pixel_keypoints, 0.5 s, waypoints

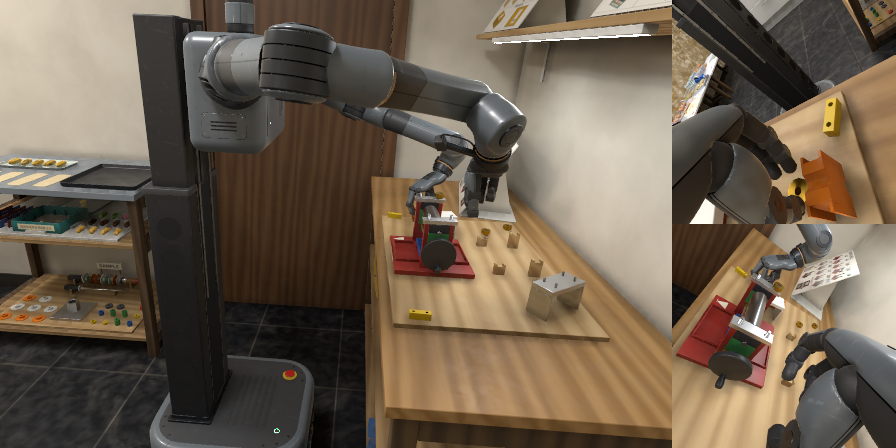R 276 -25 894, -4 93 37, 31 -35 88, 28, tips 18 16 108, 27 77 109, 6 44 75, -13 40 66. L 273 -40 1421, 0 96 28, 95 -9 31, 24, tips 16 -25 123, 25 -63 124, 6 -68 125, -14 -43 56. Base. Camera 1283, 4 -93 -37

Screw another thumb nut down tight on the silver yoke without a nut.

R643394500633485503634476497t500501500i500499501m500500500r500500500 L585417497592471499574474494t500510500i501485500m500489500r500502509 B500500500
